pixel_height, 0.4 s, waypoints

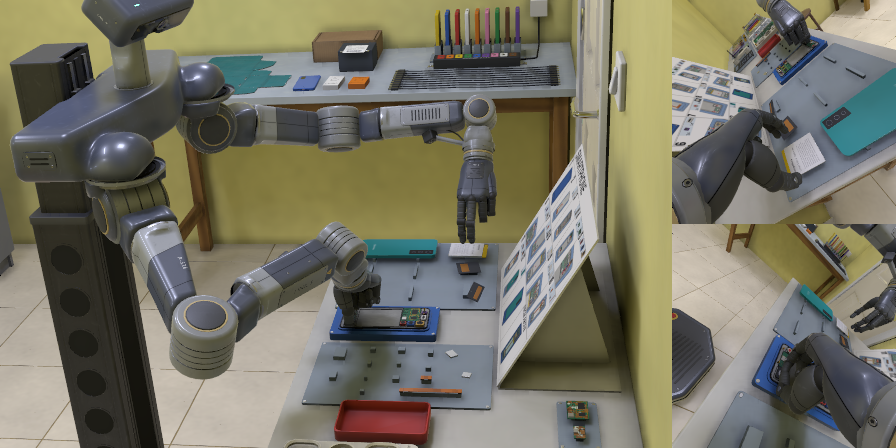R -41 881 1574, 0 100 2, 17 -2 99, 0, tips 17 42 106, 19 51 107, 7 45 63, -10 42 56, -22 41 51. L 205 838 1852, -1 100 -2, 22 3 98, 65, tips 15 -7 124, 24 -87 126, 6 -87 125, -10 -41 66, -22 -39 60. Base. Camera 895, -3 40 92, 100 8 0

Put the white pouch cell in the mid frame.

R351319020500500500501t504521484i505481485m500500501r500500501l500500500 L469228058500500500501t500500500m500500500r500500500l500500500
